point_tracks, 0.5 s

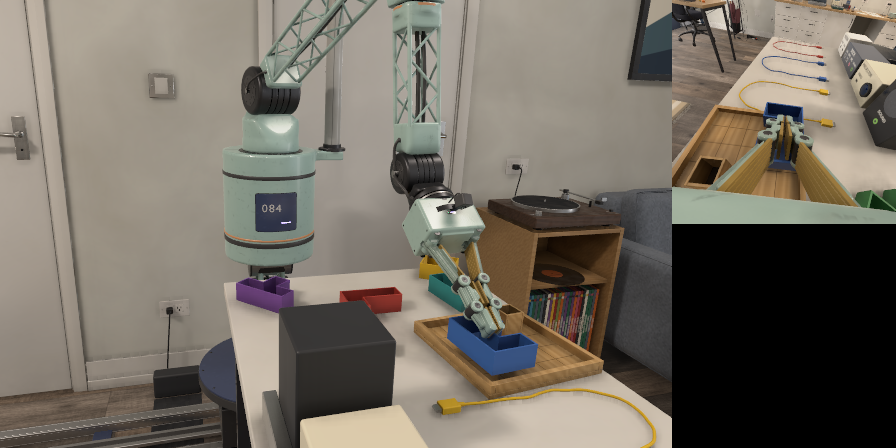R 253 162 838, 26 79 -56, -93 6 -35, 2. Camera 455, 3 -96 -26
0: (458.8, 260.8, 0.905)
1: (493.1, 320.0, 0.842)
2: (482.4, 321.8, 0.835)

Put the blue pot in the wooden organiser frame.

0: (457.7, 272.9, 0.909)
1: (491.3, 332.8, 0.846)
2: (481.2, 334.5, 0.838)
